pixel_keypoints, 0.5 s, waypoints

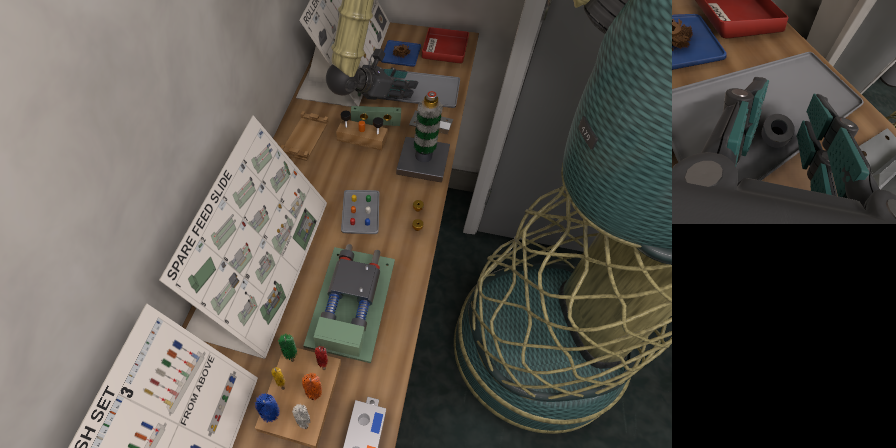R 196 -404 1471, 78 -11 62, 51 69 -52, 42. Base. Camera 1021, -5 -58 -82

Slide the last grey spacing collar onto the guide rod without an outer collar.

R536288502565289495569295510 B500500500
